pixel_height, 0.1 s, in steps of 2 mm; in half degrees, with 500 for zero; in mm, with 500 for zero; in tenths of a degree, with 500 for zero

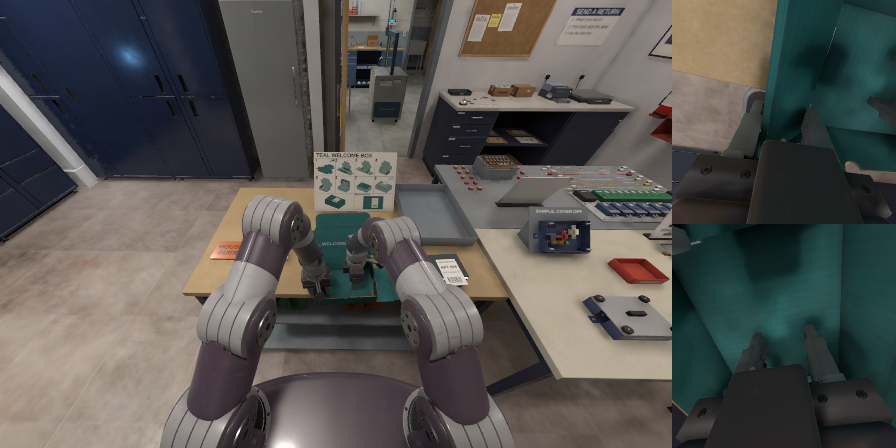R 71 771 478, 0 100 0, -5 0 100, 46. L -58 742 417, 7 100 4, 100 -7 6, 47. Base. Camera 1646, 0 69 72, 100 0 0

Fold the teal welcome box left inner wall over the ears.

R353280437500500500500 L319290451500500501495 B500500500
